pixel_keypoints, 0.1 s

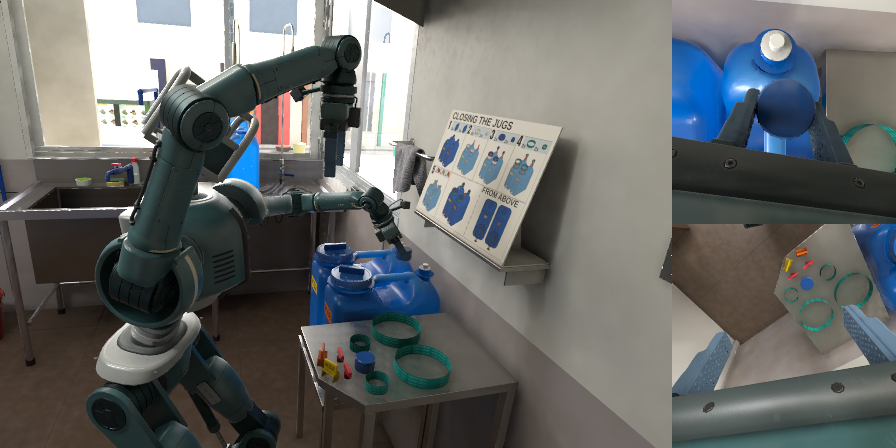R -3 -118 872, -5 95 32, 14 -31 94, 110. L 215 93 1388, 51 80 31, 7 32 -94, 48. Base. Camera 1482, 6 -95 -32

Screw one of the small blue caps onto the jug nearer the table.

R501318500 L553503512572551517569541509 B500500500
